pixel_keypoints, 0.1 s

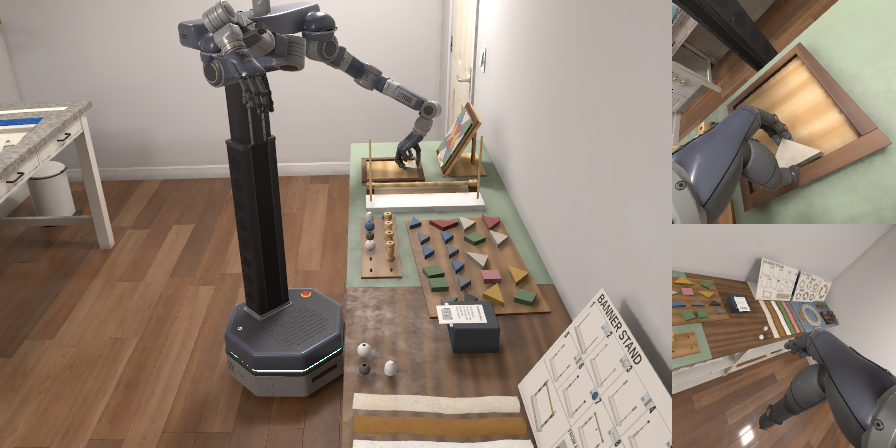R -202 -308 1649, 6 90 43, 60 31 -74, 96, tips 15 -12 123, 21 106 124, 4 106 125, -13 107 122, -28 104 102. L 297 -240 2568, 21 87 44, 98 -19 -10, 38, tips 15 -19 124, 24 -72 125, 6 -73 125, -10 -43 56, -22 -42 51. Base. Camera 1009, -4 -89 -46

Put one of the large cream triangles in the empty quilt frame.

R415250500410314500433326500t500500500 L568367500582407500565411500t500502500i500498500m500498500r500500500l501501500 B500500500
